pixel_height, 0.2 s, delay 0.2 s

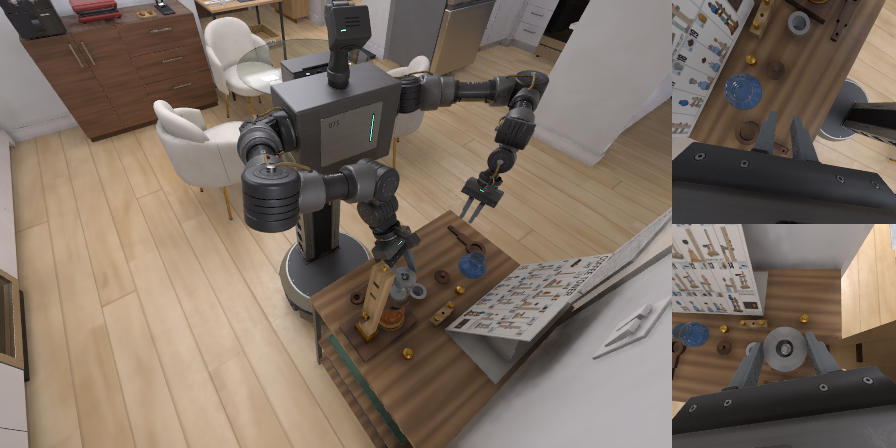R 195 684 401, 42 82 -39, -64 -4 -77, 58. L 453 749 662, -25 93 -28, -77 -1 64, 21. Base. Camera 953, 2 77 64, 100 -2 0

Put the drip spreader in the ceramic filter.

R404276258500500500494 L466216205 B500500500
